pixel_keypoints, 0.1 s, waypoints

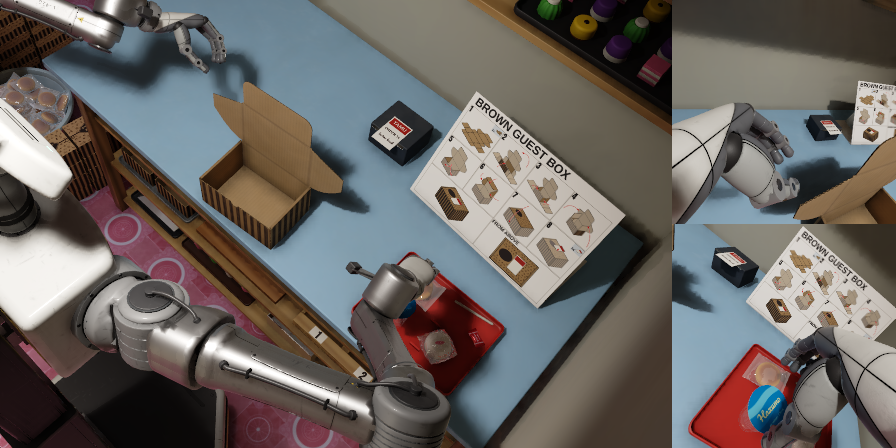R 136 136 1409, -9 49 87, 65 -63 43, 87, tips 10 -1 134, 25 103 136, 6 102 136, -11 103 132. L -277 -363 1520, 46 79 40, -67 61 -43, 27, tips 15 -29 134, 25 -72 135, 6 -73 135, -11 -73 131. Base. Camera 2213, 8 -50 -86

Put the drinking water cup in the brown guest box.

R578560499551623500583576498t500500500i500499500m500499500r500499500 L346184500367266499385248501t500500500i500499500m500501500r500499500 B500500500
